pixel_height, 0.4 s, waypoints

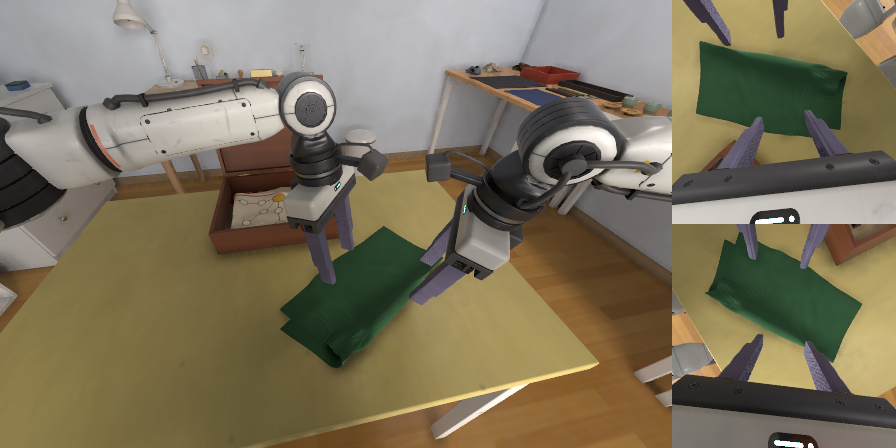R 148 346 256, -21 97 15, 42 -5 90, 72. L 4 346 293, 15 99 -6, -42 1 -91, 72. Base. Head 0 42. Camera 432, 0 67 74, 100 0 0

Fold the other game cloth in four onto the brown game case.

R398296051496539503500 L345257051499540500500 B500500500
